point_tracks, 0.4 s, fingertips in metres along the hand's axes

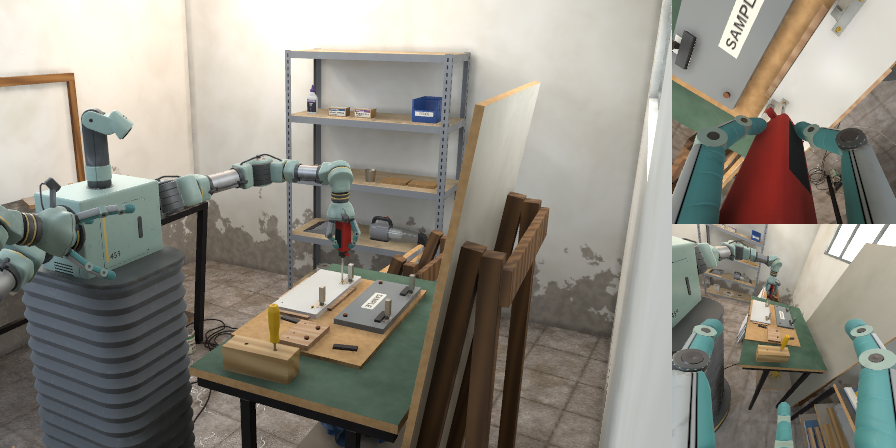R -459 21 1274, 61 7 79, 73 36 -59, 142, tips 0 -82 147, 71 41 147, -71 41 147. L 19 67 2122, 3 96 29, -77 21 -60, 38, tips 0 22 145, 26 -16 145, -25 -15 145. Base. Camera 859, 1 -96 -29
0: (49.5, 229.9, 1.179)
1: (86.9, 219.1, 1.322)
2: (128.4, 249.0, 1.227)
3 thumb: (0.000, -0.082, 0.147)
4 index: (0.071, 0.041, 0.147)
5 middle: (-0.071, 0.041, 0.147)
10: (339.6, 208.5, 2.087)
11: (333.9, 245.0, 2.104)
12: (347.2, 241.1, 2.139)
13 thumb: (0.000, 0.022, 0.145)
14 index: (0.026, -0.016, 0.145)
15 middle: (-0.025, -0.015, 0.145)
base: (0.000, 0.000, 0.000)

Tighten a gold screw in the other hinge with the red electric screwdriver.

0: (49.8, 229.6, 1.180)
1: (87.2, 218.9, 1.322)
2: (128.7, 248.8, 1.227)
10: (339.6, 210.4, 2.090)
11: (335.3, 246.3, 2.112)
12: (345.2, 243.4, 2.138)
13 thumb: (-0.001, 0.010, 0.140)
14 index: (-0.009, -0.004, 0.126)
15 middle: (0.012, -0.004, 0.125)
